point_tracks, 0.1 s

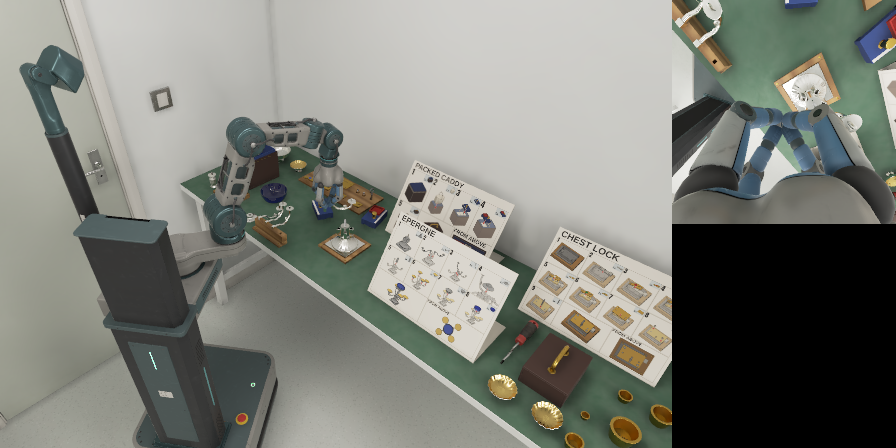R -30 -78 1712, -4 80 60, 85 34 -40, 6, tips 0 -16 156, 10 0 155, 0 9 155, -16 0 157. Base. Camera 2001, 0 -79 -62
0: (327.4, 172.4, 1.640)
1: (323.5, 200.2, 1.717)
2: (329.6, 202.5, 1.707)
3: (0.000, -0.016, 0.156)
4: (0.010, 0.000, 0.155)
5: (0.000, 0.009, 0.155)
6: (-0.016, 0.000, 0.157)
base: (0.000, 0.000, 0.000)

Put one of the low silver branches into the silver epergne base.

0: (342.3, 172.9, 1.632)
1: (339.5, 200.7, 1.711)
2: (343.8, 202.9, 1.701)
3: (-0.001, 0.014, 0.136)
4: (-0.024, -0.003, 0.127)
5: (-0.002, -0.025, 0.128)
6: (0.027, -0.002, 0.120)
